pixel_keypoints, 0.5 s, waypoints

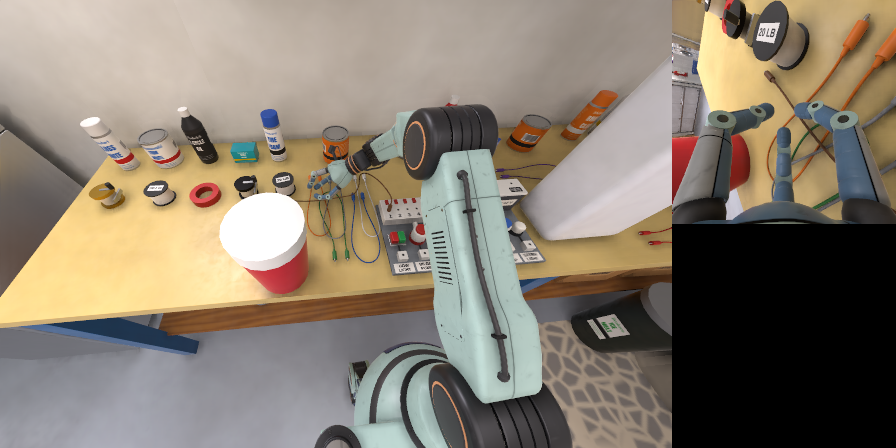R -73 -123 788, -79 38 48, 61 43 66, 28, tips 0 -22 146, 19 11 146, -19 11 146. Base. Head -5 55. Camera 639, 0 -57 -82

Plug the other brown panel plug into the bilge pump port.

R501423502472445512476451492t500507497i491495496m509495496 B500500500
